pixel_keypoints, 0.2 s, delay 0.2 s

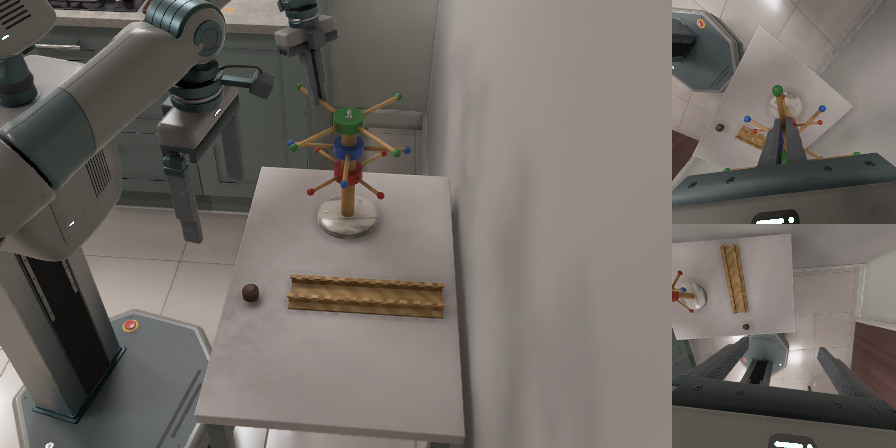R -169 -33 902, 0 72 69, -30 66 -69, 128. L -42 -281 1438, 15 83 54, 77 -44 47, 8. Base. Camera 1082, 0 -72 -69

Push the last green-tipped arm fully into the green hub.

R367358500400416500355516500 L471234499484310498478314501 B500500500
